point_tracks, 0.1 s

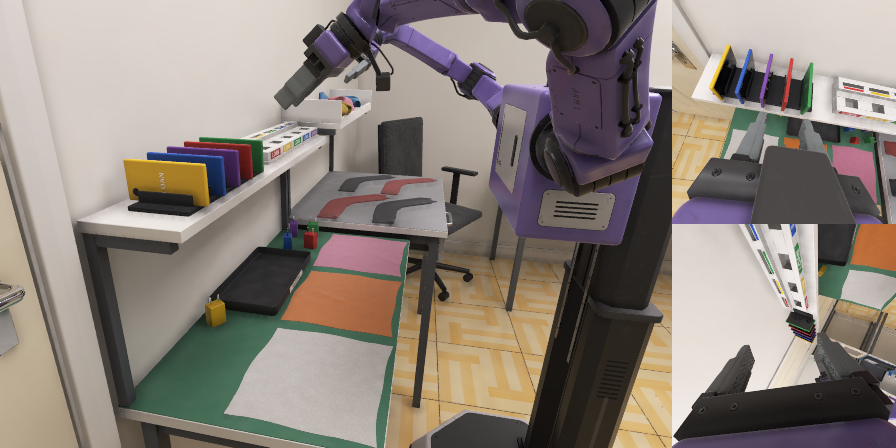R -2 -410 1059, -66 65 -37, 72 69 -8, 88. L -77 -213 695, -73 58 38, 20 -35 92, 47. Base. Camera 1254, 2 -94 -35
0: (364.1, 40.7, 1.103)
1: (319.2, 49.4, 1.063)
2: (349.4, 77.2, 1.054)
10: (341.2, 43.5, 0.649)
11: (294.9, 95.0, 0.725)
12: (282.7, 97.6, 0.664)
base: (0.000, 0.000, 0.000)

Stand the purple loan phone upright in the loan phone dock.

0: (360.2, 49.0, 1.111)
1: (318.6, 52.0, 1.048)
2: (346.2, 83.5, 1.055)
10: (337.2, 62.2, 0.649)
11: (287.2, 106.5, 0.724)
12: (274.3, 110.2, 0.662)
